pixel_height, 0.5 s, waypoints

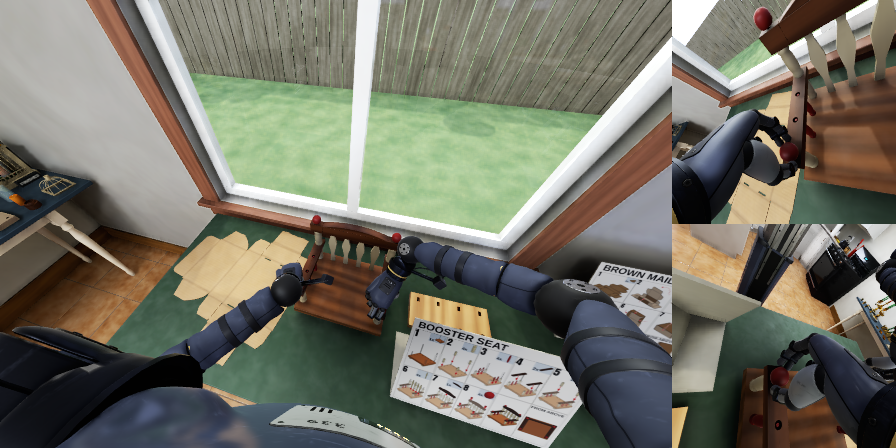R 140 702 260, 0 100 1, -68 0 -73, 32, tips 15 23 124, 23 70 125, 7 70 125, -10 40 66, -22 40 59. L -122 702 338, 1 100 1, 22 1 -98, 31, tips 15 -24 125, 24 -69 125, 7 -70 125, -10 -40 66, -21 -39 59. Base. Head 14 49. Camera 877, 0 76 65, 100 0 0

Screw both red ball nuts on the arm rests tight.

R381307174500405499492t500504500i500496500m500496500r500500500l500500500 L298284175499408500482t501482495i499506499m499507498r500500498l500500499 B500500500 E500500
